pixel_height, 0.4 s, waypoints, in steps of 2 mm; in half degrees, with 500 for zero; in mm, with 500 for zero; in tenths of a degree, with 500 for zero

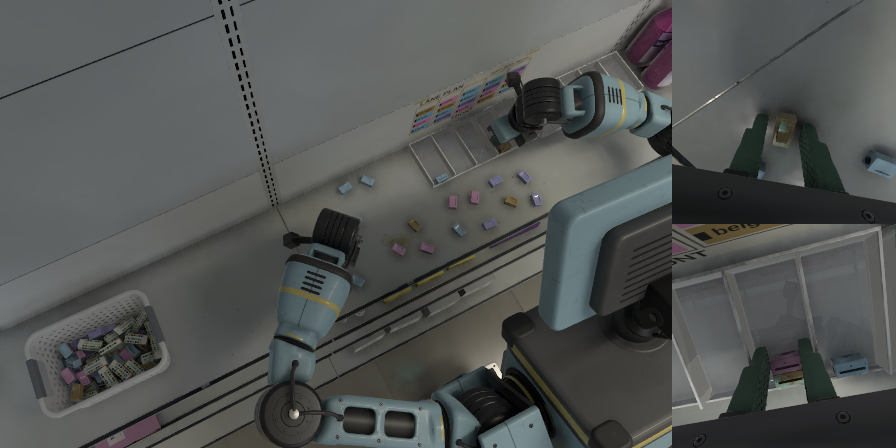R 383 1116 602, -7 99 15, 89 0 46, 28. L 9 1123 313, 0 100 1, 32 -1 95, 31. Base. Camera 2136, 1 94 34, 100 -1 0

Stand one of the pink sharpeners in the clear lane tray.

R500138510500500500515 L334262507500500500481 B500500500
